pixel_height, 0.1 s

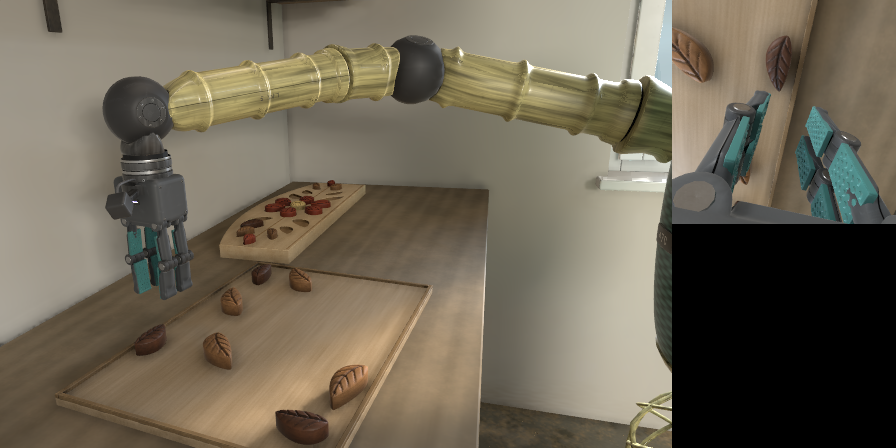R -251 274 666, 1 100 0, -88 1 47, 37. Base. Camera 362, -1 29 96, 100 2 0

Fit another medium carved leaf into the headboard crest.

R148301073500495501500 B500500500
